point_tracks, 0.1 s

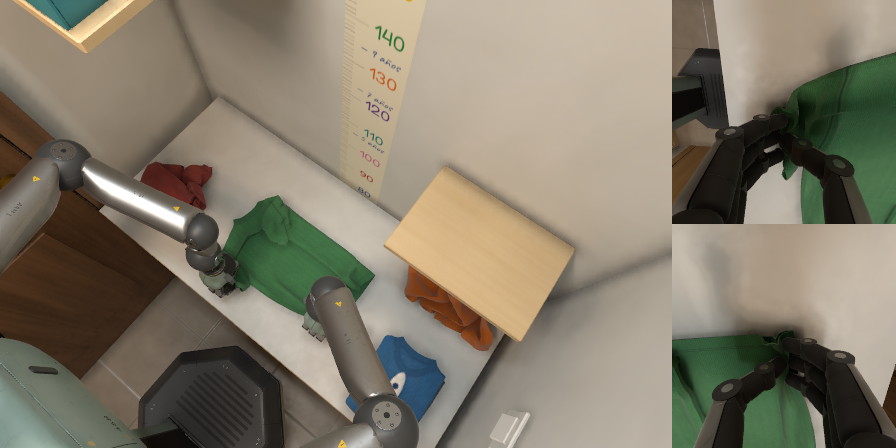R -34 258 1138, -3 37 93, -62 73 -31, 0, tips 0 -6 142, 23 7 144, 0 12 146, -23 7 144. L -294 153 1165, -1 37 93, 62 -72 30, 0, tips 0 5 142, 23 -5 144, 0 -12 146, -23 -5 144. Base. Camera 1176, 1 -35 -94
0: (322.4, 312.5, 1.026)
1: (324.7, 317.4, 1.141)
2: (319.9, 323.5, 1.135)
3: (0.000, -0.006, 0.142)
4: (0.023, 0.007, 0.144)
5: (0.000, 0.012, 0.146)
6: (-0.023, 0.007, 0.144)
10: (215.6, 267.1, 1.053)
11: (229.0, 276.6, 1.168)
12: (223.8, 282.2, 1.162)
13: (0.000, 0.005, 0.142)
14: (0.023, -0.005, 0.144)
15: (0.000, -0.012, 0.146)
16: (-0.023, -0.005, 0.144)
base: (0.000, 0.000, 0.000)

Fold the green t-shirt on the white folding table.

0: (322.3, 312.1, 1.020)
1: (325.0, 316.6, 1.134)
2: (320.1, 322.8, 1.128)
3: (0.000, -0.001, 0.140)
4: (0.023, 0.007, 0.145)
5: (0.000, 0.005, 0.144)
6: (-0.023, 0.007, 0.145)
10: (214.7, 263.7, 1.034)
11: (228.8, 273.3, 1.149)
12: (223.5, 279.0, 1.143)
13: (0.000, 0.001, 0.139)
14: (0.023, -0.004, 0.144)
15: (0.000, -0.004, 0.144)
16: (-0.023, -0.004, 0.144)
